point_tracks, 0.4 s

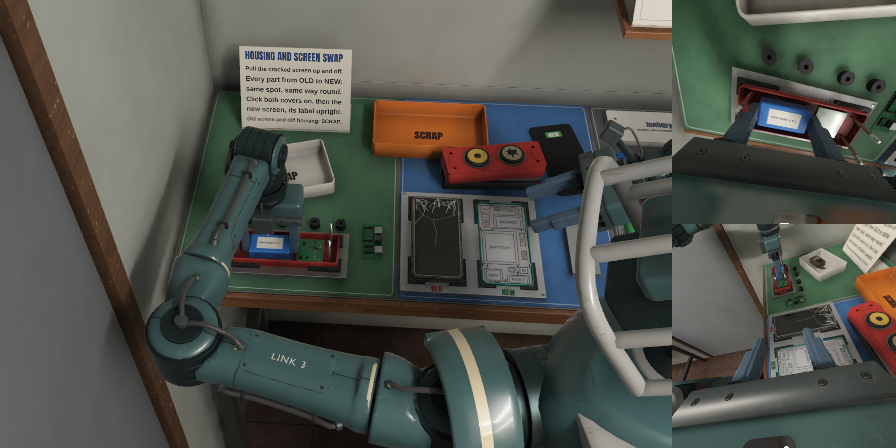R 293 -23 1130, -86 28 42, 6 -77 63, 52. L -105 30 1240, 0 62 78, 100 5 -4, 67. Base. Camera 1010, 0 -63 -77
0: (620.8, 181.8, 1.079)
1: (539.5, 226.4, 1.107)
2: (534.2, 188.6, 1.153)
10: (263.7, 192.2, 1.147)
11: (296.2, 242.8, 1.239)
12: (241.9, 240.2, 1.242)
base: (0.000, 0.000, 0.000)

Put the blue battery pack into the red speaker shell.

0: (619.9, 181.4, 1.080)
1: (538.8, 226.0, 1.108)
2: (533.6, 188.3, 1.154)
10: (263.3, 192.9, 1.147)
11: (292.5, 243.6, 1.239)
12: (244.4, 241.3, 1.242)
